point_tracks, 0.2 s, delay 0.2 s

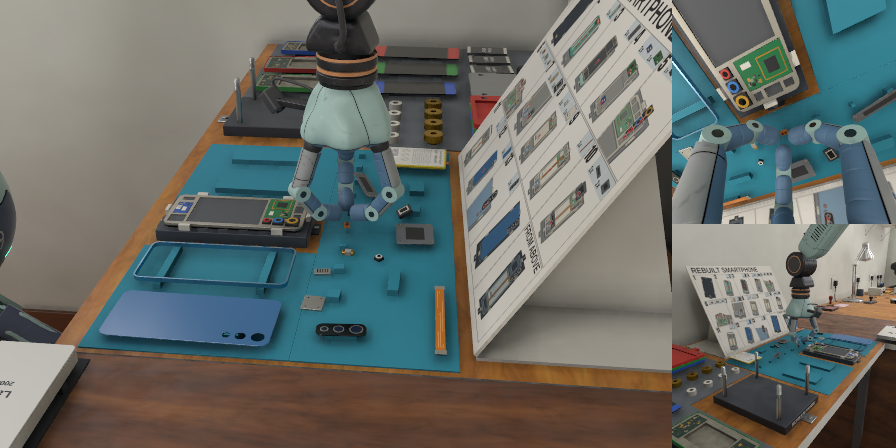R 11 -9 817, 0 88 47, 87 -23 43, 12, tips 0 -14 133, 12 7 133, -12 7 132. Base. Camera 399, 0 -88 -47
0: (345.5, 107.9, 0.760)
1: (332.1, 218.0, 0.810)
2: (357.8, 211.2, 0.824)
3: (0.000, -0.014, 0.133)
4: (0.012, 0.007, 0.133)
5: (-0.012, 0.007, 0.132)
base: (0.000, 0.000, 0.000)

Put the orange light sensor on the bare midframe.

0: (346.9, 108.2, 0.761)
1: (333.9, 218.2, 0.811)
2: (360.1, 211.4, 0.824)
4: (0.012, 0.006, 0.133)
